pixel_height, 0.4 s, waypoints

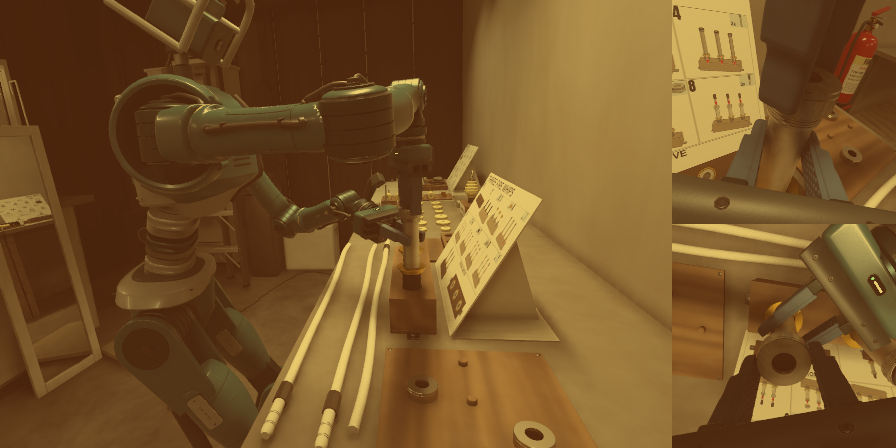R 138 150 760, 1 100 0, -20 0 98, 45. L 140 214 757, 61 22 -76, -78 0 -63, 31. Base. Camera 388, -2 23 97, 100 7 0

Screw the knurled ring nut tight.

R409206237500600501490 L411237174500500500469 B500500500
